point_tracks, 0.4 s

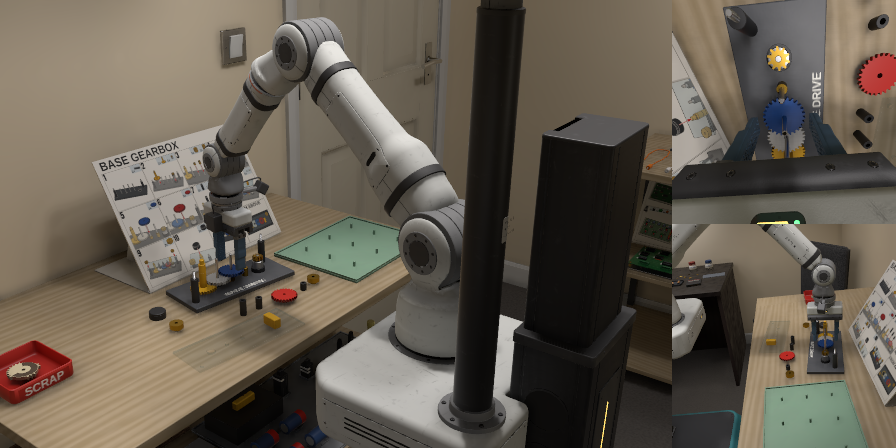R -226 75 1653, 1 93 37, 69 27 -68, 60. Base. Camera 1511, 0 -93 -37
0: (226.0, 205.5, 1.609)
1: (218.4, 252.7, 1.680)
2: (240.6, 263.7, 1.627)
base: (0.000, 0.000, 0.000)

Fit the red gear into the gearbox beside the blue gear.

0: (240.1, 189.6, 1.575)
1: (231.4, 238.3, 1.648)
2: (255.4, 249.5, 1.592)
